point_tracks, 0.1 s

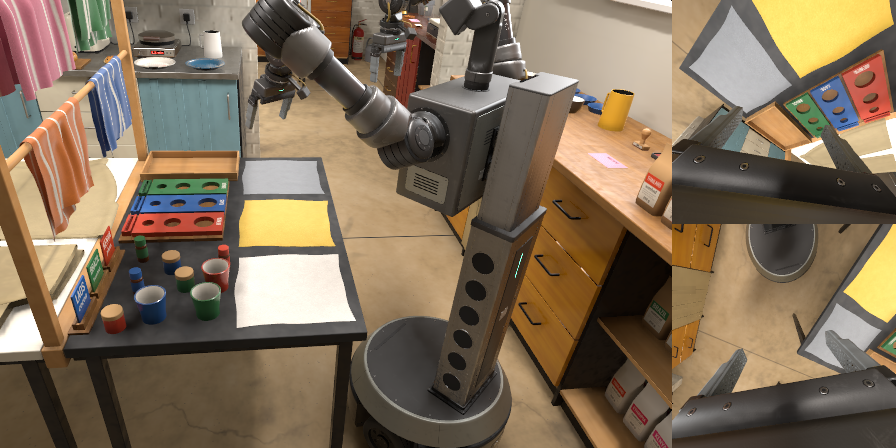R 151 -452 1462, -6 85 52, -67 36 -65, 110. L -190 -289 1325, -30 67 68, -67 36 -65, 110. Base. Camera 722, 5 -85 -52
0: (389.6, 31.8, 1.400)
1: (397.5, 70.4, 1.505)
2: (371.8, 77.1, 1.420)
10: (275.5, 79.5, 1.243)
11: (247.2, 122.9, 1.283)
12: (283.4, 112.6, 1.367)
base: (0.000, 0.000, 0.000)

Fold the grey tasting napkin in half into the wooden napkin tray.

0: (389.6, 31.7, 1.398)
1: (397.5, 70.4, 1.504)
2: (371.8, 77.1, 1.419)
10: (275.5, 79.6, 1.242)
11: (247.2, 123.0, 1.282)
12: (283.4, 112.7, 1.366)
base: (0.034, 0.002, 0.109)
